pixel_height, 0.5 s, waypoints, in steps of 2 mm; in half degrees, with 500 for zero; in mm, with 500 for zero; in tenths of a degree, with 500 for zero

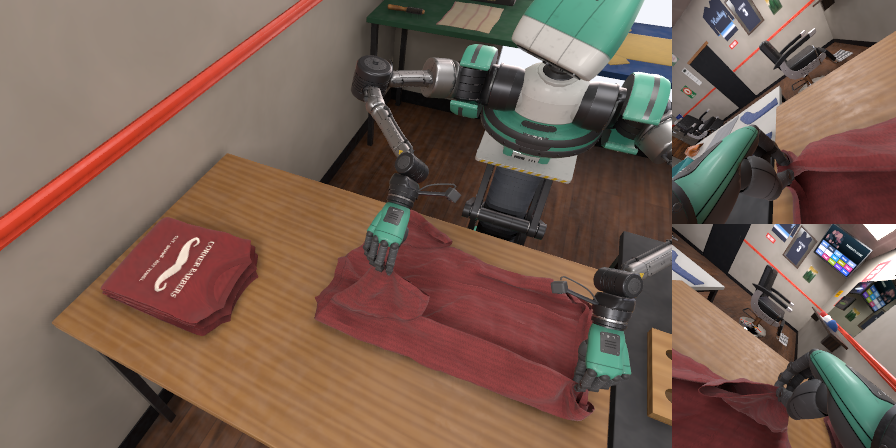R 94 758 561, -13 96 -26, -41 -30 -86, 0, tips 17 50 121, 23 58 125, 4 55 125, -13 51 122, -27 53 110. L 472 868 338, -7 98 -17, 26 19 95, 0, tips 16 -40 123, 17 -55 125, 7 -45 63, -10 -43 56, -22 -42 51. Base. Camera 1746, -2 74 67, 100 3 0

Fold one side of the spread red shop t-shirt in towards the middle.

R391262488495500501500t502524486i497481492m501491496r500500500l500500500 L577380437496501502500t504468483i506531482m500500500r500501500l501501501 B500500500
